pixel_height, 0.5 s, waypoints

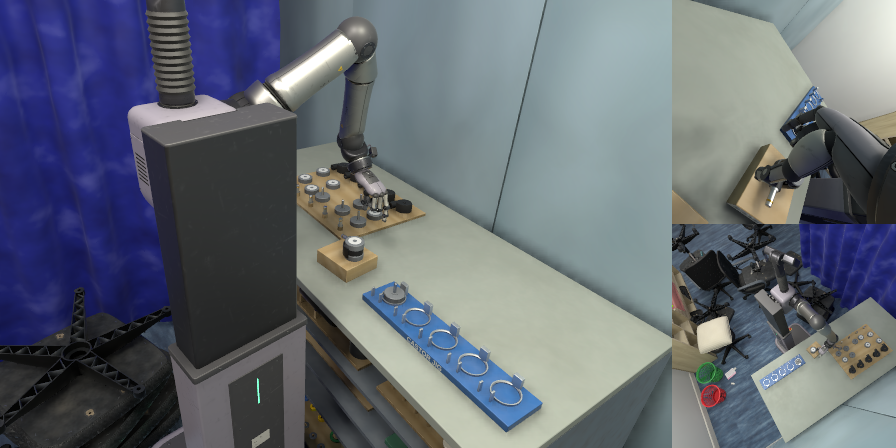R 127 630 1140, 1 100 -1, 63 -1 -78, 42, tips 13 2 104, 13 77 105, 5 36 62, -8 34 55. Base. Camera 763, 2 51 86, 100 -4 0

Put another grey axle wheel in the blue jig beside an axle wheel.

R360202084501481500501t500500500i500500500m500501500r500500500 B500500500
